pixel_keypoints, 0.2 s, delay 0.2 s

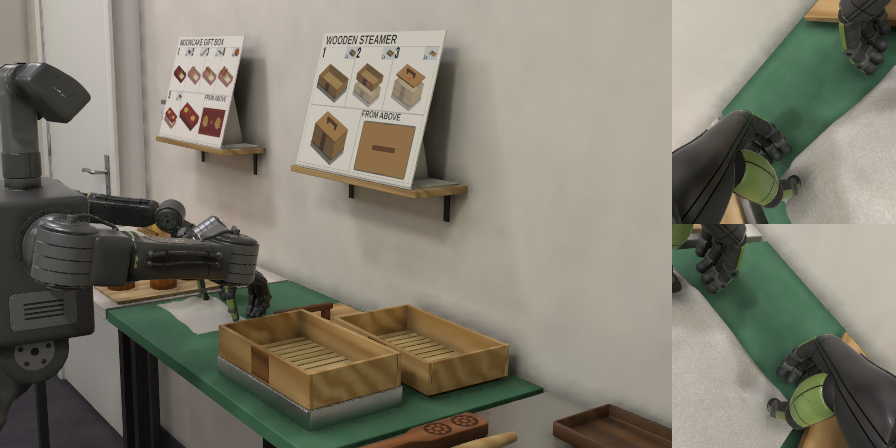R -209 202 1983, -2 99 17, 68 -11 73, 27, tips 15 27 125, 21 70 126, 4 68 125, -12 68 122, -28 70 109. L -293 172 2135, -3 98 18, -96 3 -29, 28, tips 15 -25 124, 21 -69 126, 4 -68 125, -12 -67 122, -27 -70 109. Base. Camera 597, 0 -98 -19

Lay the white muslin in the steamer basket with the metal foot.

R404556498399636501409632495t500509500i500491500m500493500r500493500l500493500 L377533499369606499384605498t500495500i500509500m500507500r500509500l500507500 B500500500
